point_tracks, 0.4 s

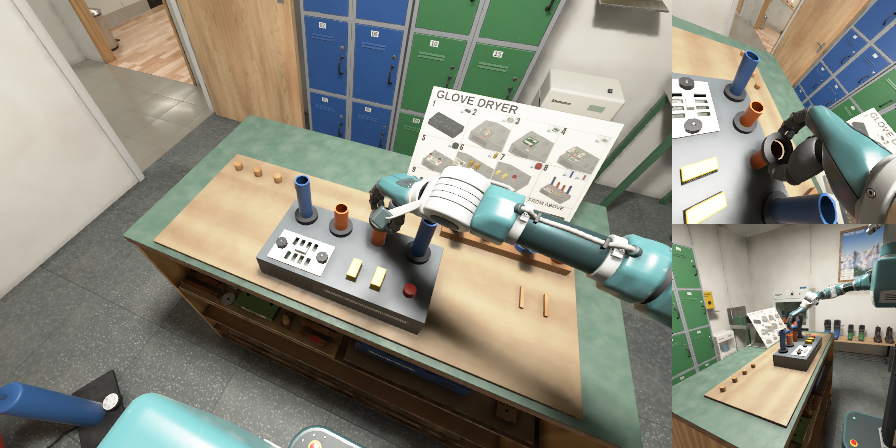R 100 -17 630, -8 51 86, -35 -82 45, 47, tips 15 15 125, 24 76 126, 6 77 125, -10 43 56, -22 42 51. Base. Camera 659, 0 -62 -79
0: (398.2, 178.3, 0.527)
1: (390.3, 228.4, 0.615)
2: (376.7, 202.3, 0.645)
3: (0.015, 0.015, 0.125)
4: (0.024, 0.076, 0.126)
5: (0.006, 0.077, 0.125)
6: (-0.010, 0.043, 0.056)
7: (-0.022, 0.042, 0.051)
base: (0.000, 0.000, 0.000)

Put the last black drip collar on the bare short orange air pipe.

0: (395.1, 178.3, 0.535)
1: (387.2, 225.8, 0.624)
2: (376.6, 206.1, 0.649)
3: (0.016, 0.030, 0.122)
4: (0.023, 0.068, 0.125)
5: (0.006, 0.069, 0.124)
6: (-0.011, 0.043, 0.056)
7: (-0.021, 0.041, 0.052)
